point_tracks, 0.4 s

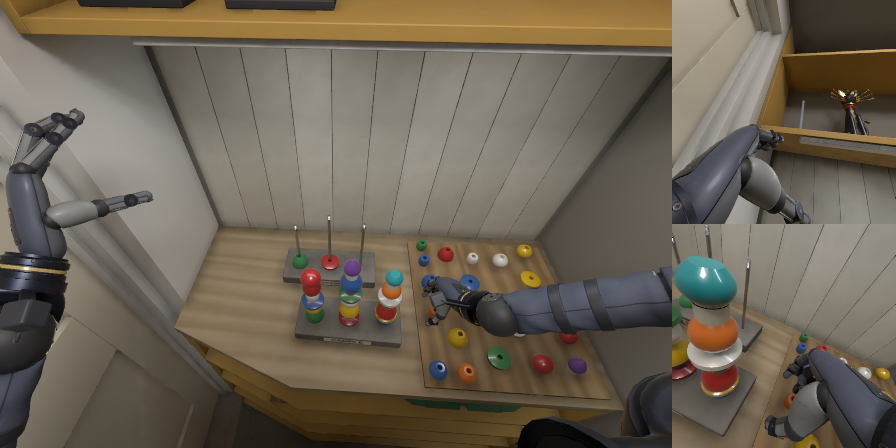R 222 201 737, -29 63 72, 8 -73 68, 39, tips 15 9 124, 15 84 125, 6 43 74, -10 40 66, -21 40 59. L -293 -82 394, 49 -62 62, 48 78 40, 96, tips 15 12 123, 21 -106 124, 4 -106 125, -13 -107 122, -28 -104 102. Camera 787, 0 -68 -73
0: (455.0, 281.2, 0.651)
1: (428.3, 317.3, 0.717)
2: (425.3, 294.9, 0.757)
3: (0.015, 0.009, 0.124)
4: (0.015, 0.084, 0.125)
5: (0.006, 0.043, 0.074)
6: (-0.010, 0.040, 0.066)
7: (-0.021, 0.040, 0.059)
10: (0.4, 215.6, 0.320)
11: (141.6, 196.4, 0.417)
12: (71.6, 118.7, 0.370)
13: (0.015, 0.012, 0.123)
14: (0.021, -0.106, 0.124)
15: (0.004, -0.106, 0.125)
16: (-0.013, -0.107, 0.122)
17: (-0.028, -0.104, 0.102)

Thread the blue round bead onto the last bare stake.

0: (471.5, 324.2, 0.613)
1: (441.6, 358.0, 0.679)
2: (437.9, 332.2, 0.719)
3: (0.015, 0.010, 0.124)
5: (0.006, 0.043, 0.073)
10: (0.5, 215.7, 0.320)
11: (141.6, 196.3, 0.417)
12: (71.4, 118.6, 0.370)
